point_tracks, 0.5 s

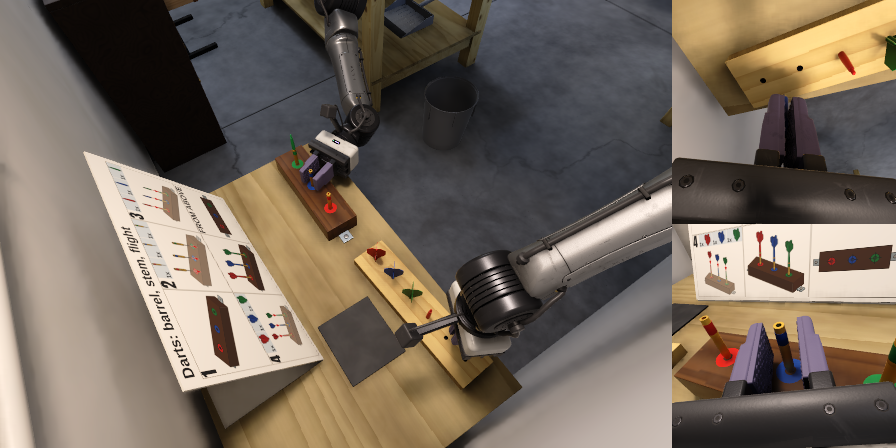R -49 -96 800, -60 71 -38, -80 -49 35, 24. L 195 167 588, 7 52 85, -9 -85 52, 5. Camera 702, -6 -51 -86
0: (345.1, 139.9, 0.845)
1: (319.5, 181.2, 0.792)
2: (302.9, 171.7, 0.807)
10: (484.0, 306.1, 0.486)
11: (461.1, 324.6, 0.594)
12: (465.3, 340.8, 0.581)

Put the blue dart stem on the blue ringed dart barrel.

0: (345.0, 139.6, 0.844)
1: (319.5, 180.9, 0.791)
2: (302.8, 171.4, 0.806)
10: (420.4, 231.3, 0.517)
11: (406.7, 263.8, 0.624)
12: (415.9, 272.6, 0.615)
